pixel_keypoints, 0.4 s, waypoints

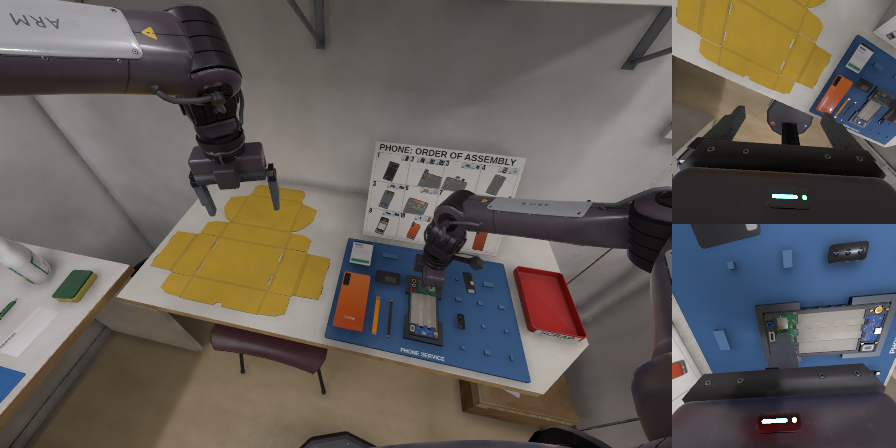R 243 168 759, 0 67 74, -22 72 -66, 0. L -176 -35 527, 0 68 74, 99 -10 9, 110. Base. Camera 704, 0 -68 -73

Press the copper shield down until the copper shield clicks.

R597555511585588509585597509 L391389509442466507374475507
